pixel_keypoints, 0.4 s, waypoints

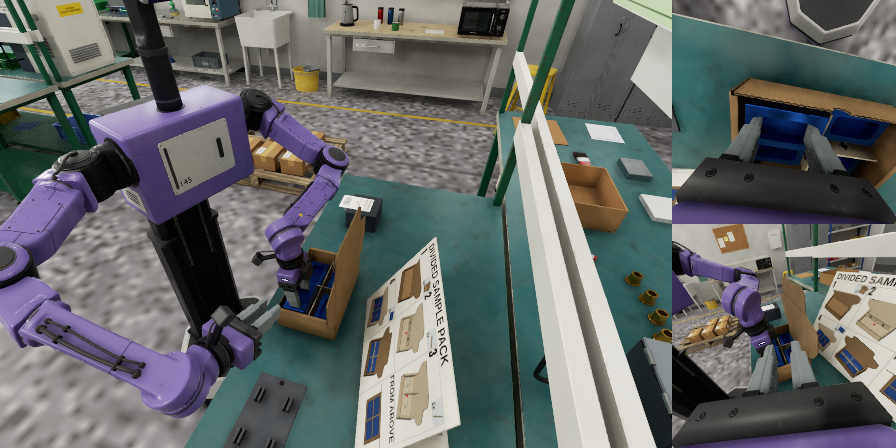R -133 169 686, 49 -33 81, 86 31 -40, 22. L -97 192 952, 11 79 60, 30 -61 74, 59. Base. Camera 820, 0 -77 -63

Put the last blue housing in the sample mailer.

R386682501425620499439632503 L456570525470597526458634520 B500500500
